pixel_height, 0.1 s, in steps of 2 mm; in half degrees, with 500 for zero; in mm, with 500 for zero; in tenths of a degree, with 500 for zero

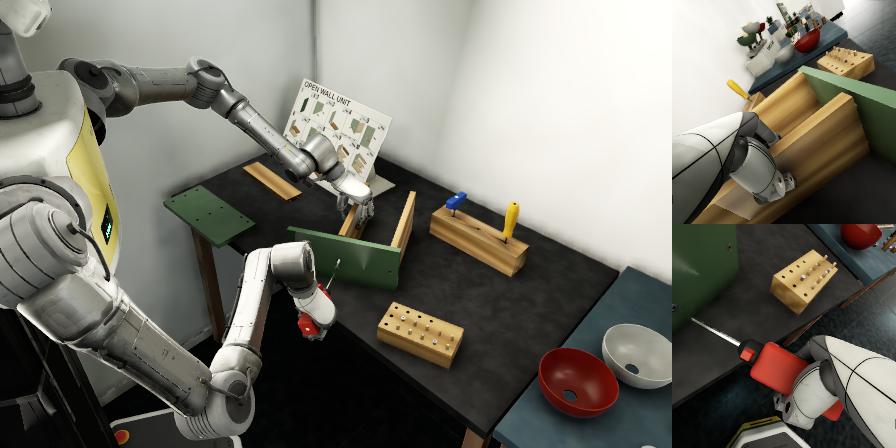R -63 960 849, -37 90 24, 85 43 -31, 0, tips 17 40 129, 24 57 131, 6 49 130, -11 57 130. L 59 893 1162, 5 100 0, -94 5 33, 10, tips 15 -31 134, 25 -57 135, 6 -57 135, -11 -57 132. Base. Camera 1736, 0 61 79, 100 0 0

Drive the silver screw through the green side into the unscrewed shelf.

R308321389499499500500t502523492i498488495m499499500r499499500 L353226416499500501490t504463484i495521490m499511494r500505498 B500500500
